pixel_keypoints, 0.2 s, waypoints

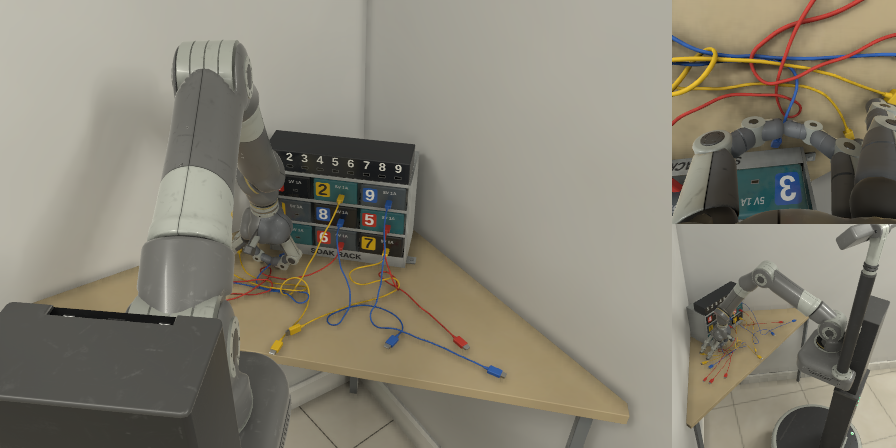R -149 90 1479, 1 70 71, -93 -26 27, 0, tips 0 -11 159, 30 109 170, 0 8 161, -30 108 169. Base. Camera 955, -1 -81 -59

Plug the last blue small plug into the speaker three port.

R425500498431557497423554495t500506496i500494503m500490495r500492504 B500500500
